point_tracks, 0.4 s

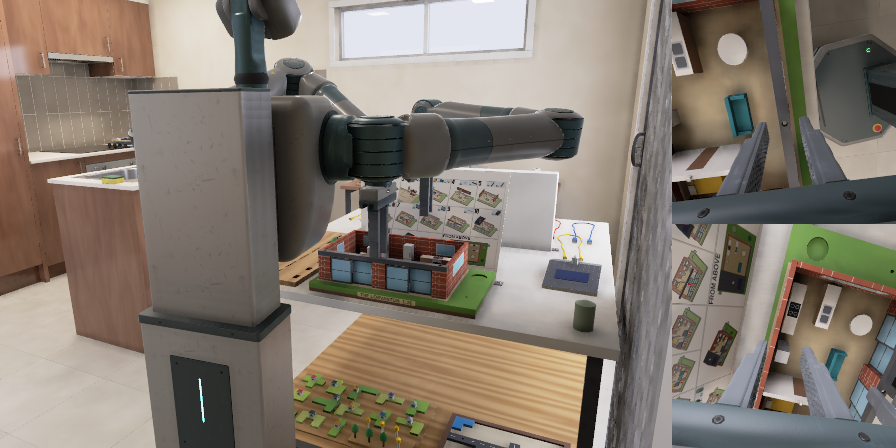R 246 -39 1365, 2 97 25, -34 24 -91, 42. L 105 66 1235, 2 97 25, -44 23 -87, 39. Base. Camera 478, -2 -97 -25
0: (426.2, 165.0, 1.335)
1: (427.0, 206.4, 1.393)
2: (422.9, 211.2, 1.337)
10: (377.5, 202.3, 1.205)
11: (372.8, 253.1, 1.209)
12: (381.6, 246.5, 1.260)
base: (0.000, 0.000, 0.000)

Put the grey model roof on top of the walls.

0: (466.3, 171.0, 1.326)
1: (470.5, 212.9, 1.376)
2: (457.9, 216.9, 1.335)
10: (348.7, 176.0, 1.259)
11: (344.3, 224.7, 1.263)
12: (353.8, 219.5, 1.314)
